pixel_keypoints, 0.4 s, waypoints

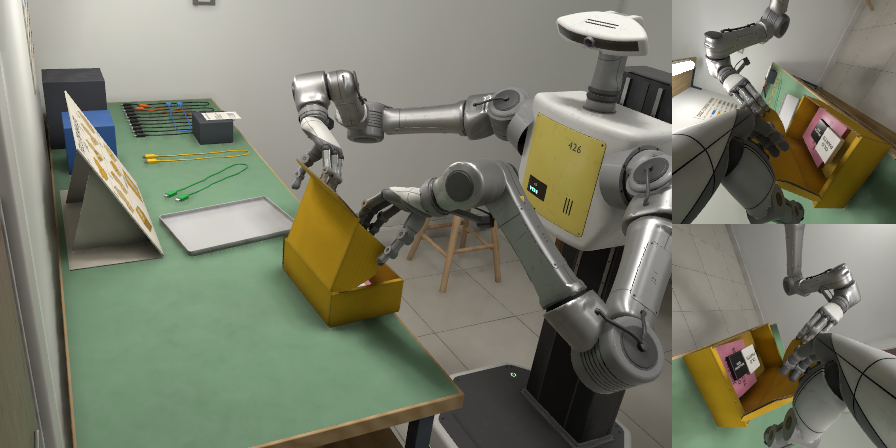R -52 -75 1345, -39 92 -2, 67 27 -69, 69, tips 12 9 134, 25 94 135, 6 94 135, -11 94 132. L 74 38 1152, -58 76 30, 31 55 -77, 69, tips 12 -9 134, 25 -93 136, 7 -94 135, -11 -94 131. Base. Camera 1510, 7 -89 -44

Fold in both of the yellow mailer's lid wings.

R496368500462439498487452502t500502500i500498500m500498500r500498500 L580453500547549502531510498t500497500i500501500m500502500r500502500 B500500500
